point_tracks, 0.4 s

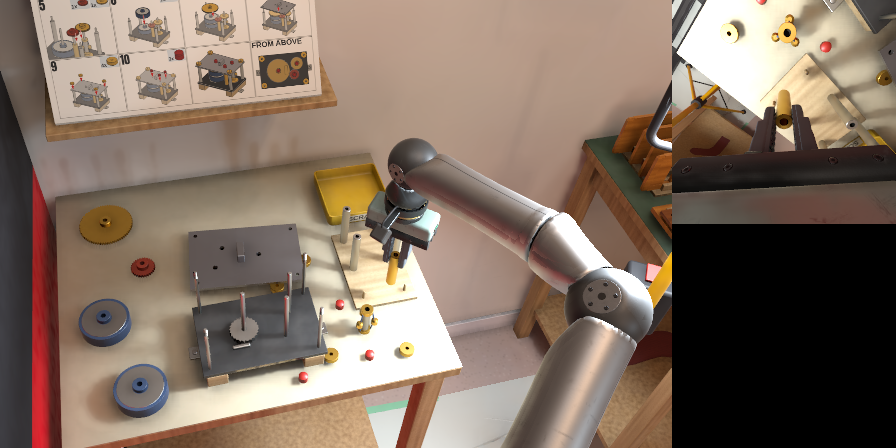R 103 58 1265, -6 67 74, -90 -36 25, 17. Base. Camera 1100, 6 -66 -74
0: (403.4, 209.2, 1.175)
1: (404.2, 260.2, 1.260)
2: (384.5, 252.2, 1.269)
base: (0.000, 0.000, 0.000)

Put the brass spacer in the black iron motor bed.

0: (353.1, 205.6, 1.094)
1: (352.7, 258.6, 1.181)
2: (341.6, 254.0, 1.186)
